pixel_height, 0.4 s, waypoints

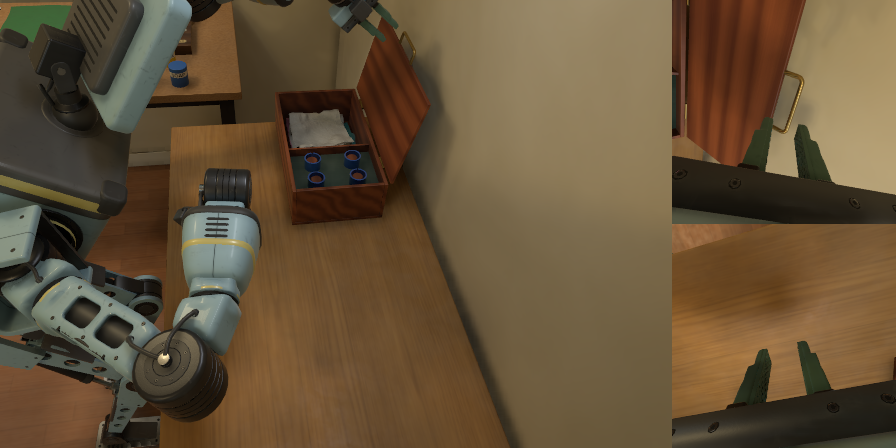R -132 819 610, 0 100 0, -17 0 98, 32. L 149 559 1072, 75 65 14, 63 -76 17, 26. Base. Camera 959, 5 74 67, 100 -7 0

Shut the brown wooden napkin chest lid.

R236266140 L390025403505505497500 B500500500
